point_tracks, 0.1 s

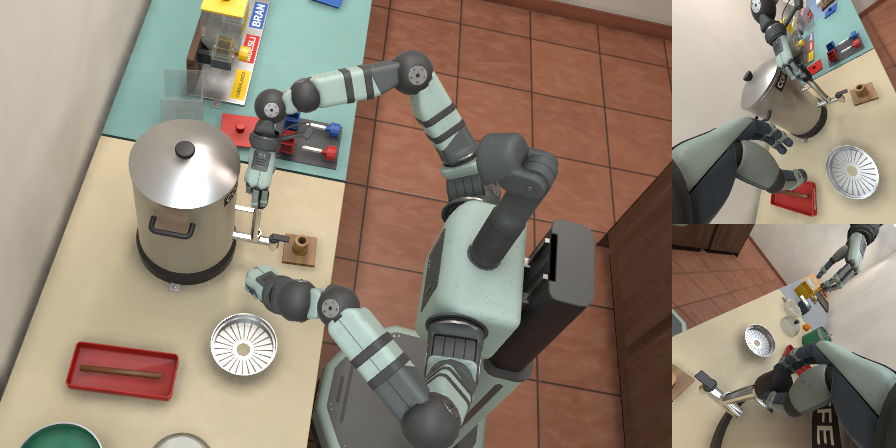R -159 -62 1611, -15 52 84, -16 82 -54, 26, tips 12 19 104, 20 58 105, 5 59 105, -8 34 50. L -131 135 1403, -15 51 84, 54 76 -36, 32, tips 12 -17 105, 20 -62 106, 5 -62 105, -8 -34 55. Base. Camera 1612, 15 -52 -84
0: (264.6, 160.7, 1.511)
1: (262.9, 185.2, 1.624)
2: (258.2, 202.6, 1.599)
3: (0.012, 0.019, 0.104)
4: (0.020, 0.058, 0.105)
5: (0.005, 0.059, 0.105)
6: (-0.008, 0.034, 0.050)
10: (270.1, 265.6, 1.301)
11: (272.0, 306.7, 1.393)
12: (257.8, 284.5, 1.412)
13: (0.012, -0.017, 0.105)
14: (0.020, -0.062, 0.106)
15: (0.005, -0.062, 0.105)
16: (-0.008, -0.034, 0.055)
base: (0.000, 0.000, 0.000)

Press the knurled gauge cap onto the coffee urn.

0: (264.6, 160.8, 1.510)
1: (265.2, 189.3, 1.619)
2: (255.6, 198.4, 1.603)
3: (0.015, 0.028, 0.103)
4: (0.019, 0.053, 0.104)
5: (0.005, 0.055, 0.104)
6: (-0.008, 0.034, 0.048)
10: (270.1, 265.6, 1.301)
11: (272.0, 306.8, 1.393)
12: (257.8, 284.6, 1.412)
